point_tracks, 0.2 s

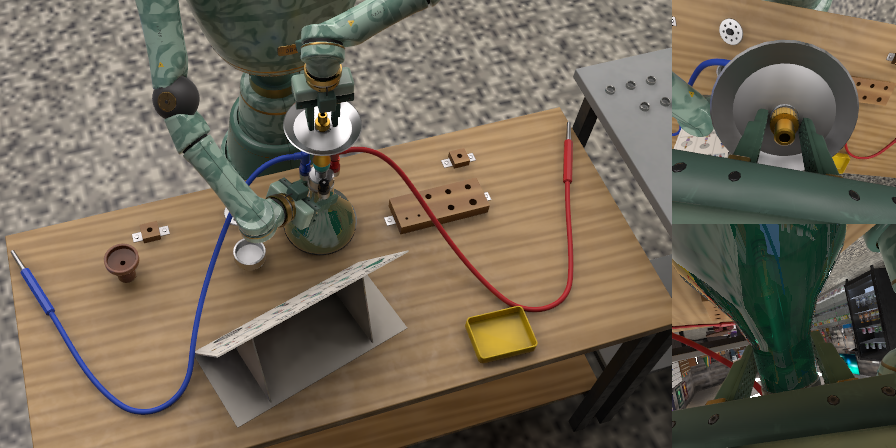R -32 -73 1932, 62 -32 72, -72 -60 36, 57. L -26 -201 1730, -2 55 84, 98 -17 13, 36. Base. Camera 1719, 3 -55 -84
0: (284.2, 206.1, 1.845)
1: (333.1, 199.9, 1.918)
2: (308.0, 179.3, 1.945)
10: (322.0, 78.4, 1.630)
11: (335.7, 118.1, 1.734)
12: (307.7, 122.7, 1.727)
base: (0.000, 0.000, 0.000)

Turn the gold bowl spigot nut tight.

0: (284.2, 205.8, 1.845)
1: (332.2, 198.8, 1.919)
2: (309.0, 179.8, 1.944)
10: (322.7, 78.2, 1.630)
11: (335.3, 116.6, 1.736)
12: (308.3, 123.6, 1.724)
